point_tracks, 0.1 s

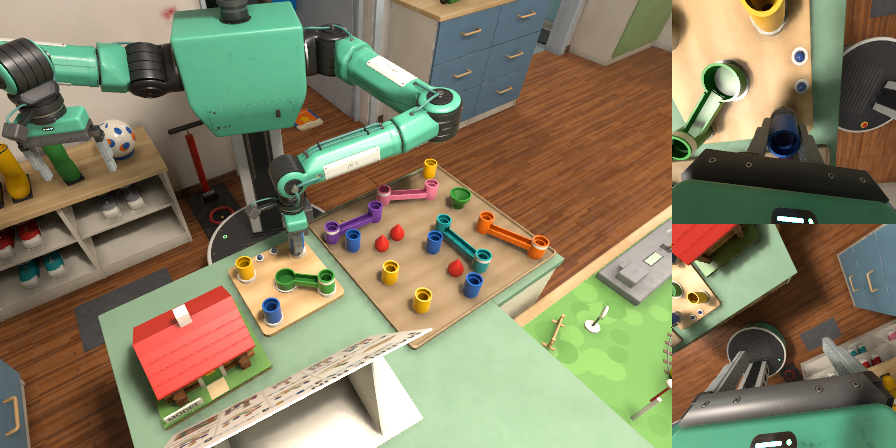R -509 -109 803, 1 70 71, -97 17 -15, 110. L -99 44 1007, 1 70 71, -27 -68 68, 37. Base. Camera 1561, -1 -70 -71
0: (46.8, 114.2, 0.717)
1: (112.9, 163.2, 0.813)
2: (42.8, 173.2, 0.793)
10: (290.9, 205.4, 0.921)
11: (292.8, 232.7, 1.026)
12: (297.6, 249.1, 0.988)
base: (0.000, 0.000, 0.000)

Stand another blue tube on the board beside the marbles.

0: (46.9, 114.1, 0.717)
1: (113.0, 163.3, 0.813)
2: (42.8, 173.2, 0.793)
10: (291.2, 208.2, 0.927)
11: (293.5, 236.5, 1.028)
12: (297.4, 249.9, 0.997)
